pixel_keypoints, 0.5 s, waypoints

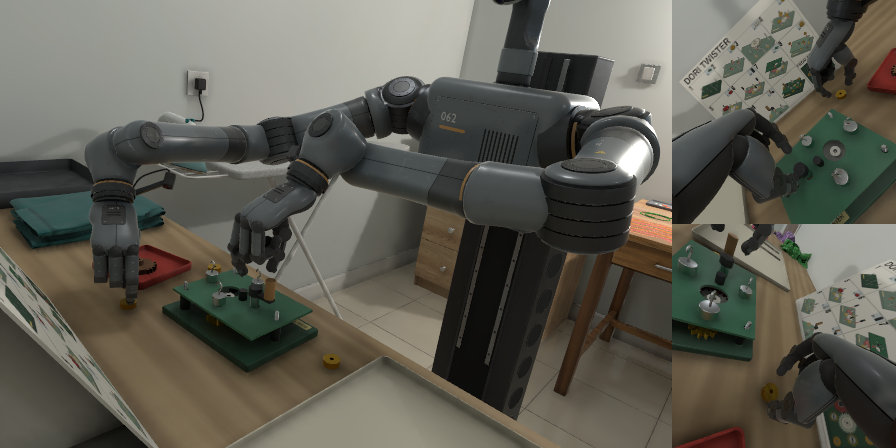R -339 102 780, -13 94 32, 35 34 -87, 21, tips 17 20 124, 26 72 125, 6 44 75, -13 41 66. L -116 63 731, -12 94 32, 76 -12 64, 15, tips 17 -24 123, 25 -69 125, 6 -44 73, -13 -40 66. Camera 426, 13 -94 -32

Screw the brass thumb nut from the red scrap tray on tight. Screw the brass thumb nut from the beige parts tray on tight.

R289488500290583503289603497t500500500i500500500m500500500r500500500 L447426471450542476427549470t500504501i500497500m500500501r500500500
